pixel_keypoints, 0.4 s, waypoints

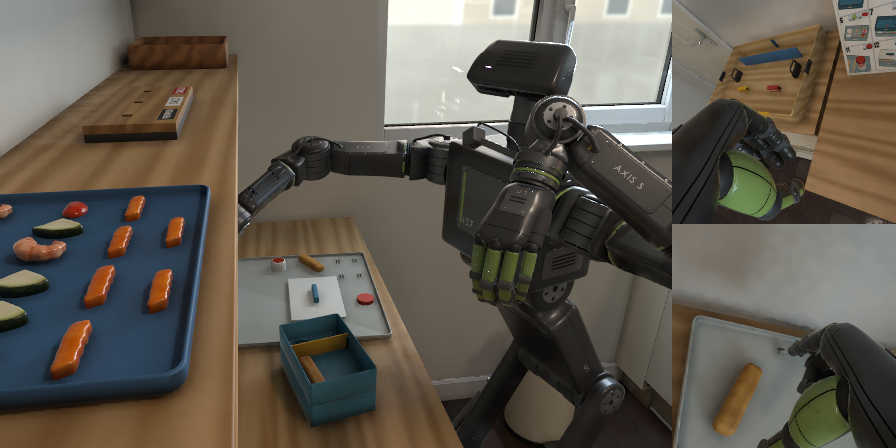R -317 160 1251, 0 92 39, -94 -14 32, 71, tips 15 -12 123, 15 105 124, 6 44 75, -10 40 66, -21 39 59. L 204 83 733, 1 92 40, 62 -32 72, 18, tips 15 -30 125, 21 -63 125, 5 -63 125, -12 -63 122, -27 -66 109. Base. Camera 740, 0 -92 -40

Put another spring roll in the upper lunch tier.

R353543506377621505340609506t500500500i500500500m500500500r500500500l500500500 L665466500t500500500r500500500l500500500 B500500500
